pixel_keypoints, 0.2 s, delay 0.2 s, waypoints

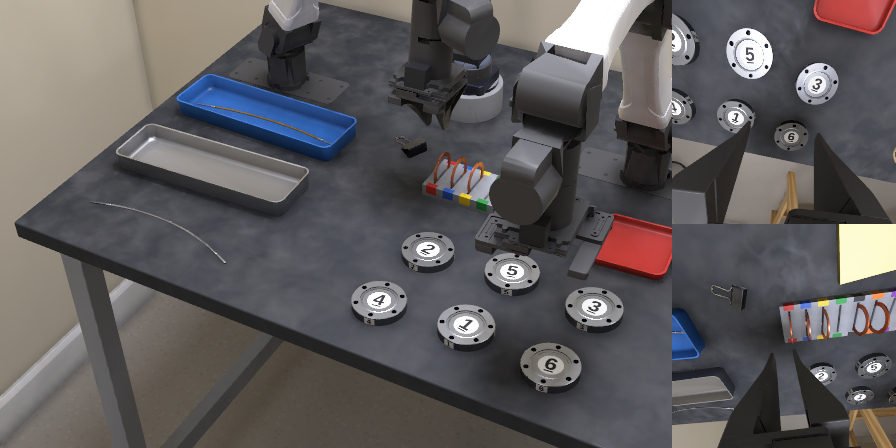R 140 -144 1525, -3 84 54, 88 27 -38, 22. L 251 35 1283, 4 78 62, 89 25 -38, 75. Camera 957, -5 -78 -63

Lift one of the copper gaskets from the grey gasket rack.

R610232502587346503618358501
